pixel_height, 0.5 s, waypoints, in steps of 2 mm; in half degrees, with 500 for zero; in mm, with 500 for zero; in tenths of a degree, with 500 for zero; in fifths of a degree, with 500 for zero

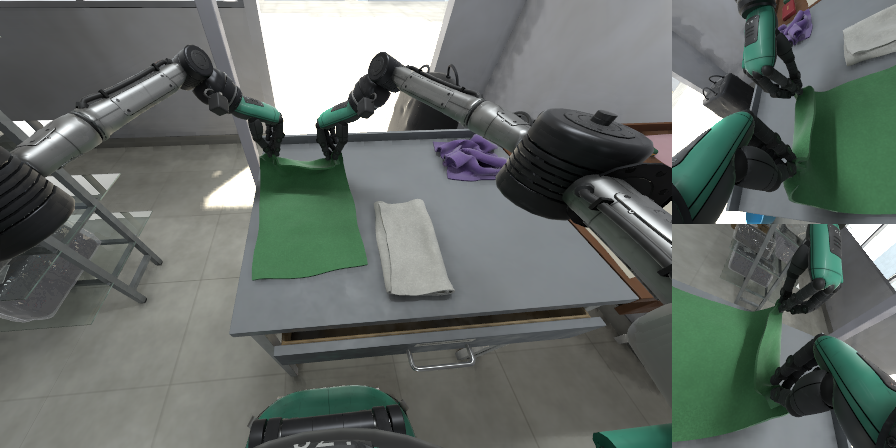R -8 360 526, -3 100 0, -96 -3 29, 1, tips 16 36 125, 24 51 126, 5 52 127, -13 47 122, -27 49 109. L -151 347 517, 3 100 2, -88 4 -48, 0, tips 15 -38 125, 21 -50 126, 2 -47 125, -13 -47 122, -27 -48 109. Base. Head -5 42. Camera 1265, 1 78 63, 100 -1 0

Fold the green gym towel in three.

R333164448500498500499t502531486i495484493m500490495r500500500l500500500 L272166452500498500500t503470486i498518492m502508495r500499500l500500500 B500500500 E500501
